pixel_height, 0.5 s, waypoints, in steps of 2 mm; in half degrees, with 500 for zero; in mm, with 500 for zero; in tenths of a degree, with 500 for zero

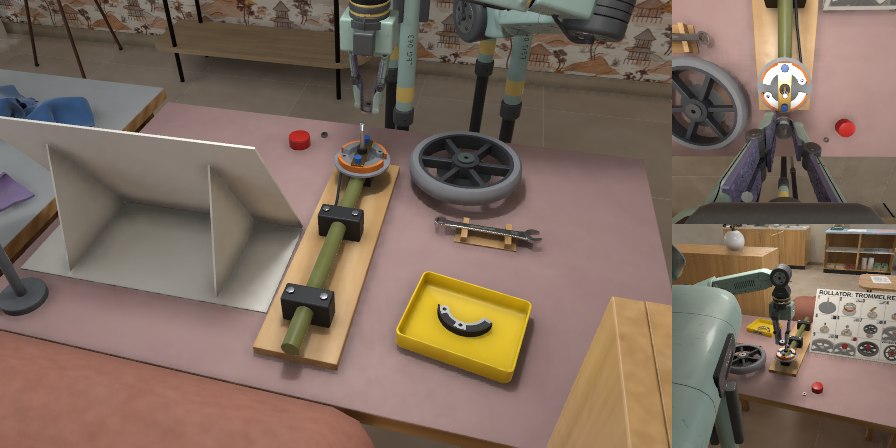R 43 496 888, 0 100 1, -97 0 26, 20. Base. Camera 1459, -2 66 75, 100 3 0

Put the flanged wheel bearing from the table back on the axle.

R361106484499500500480 B500500500
